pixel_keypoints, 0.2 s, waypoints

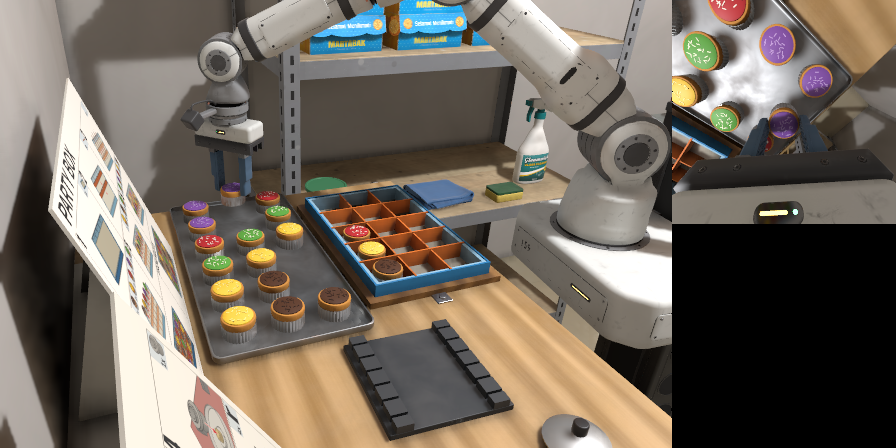R -185 -69 1005, -2 88 47, -92 -21 34, 42. Base. Camera 1250, 2 -89 -46

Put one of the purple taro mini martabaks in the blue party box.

R403328484421432486393424484 B500500500
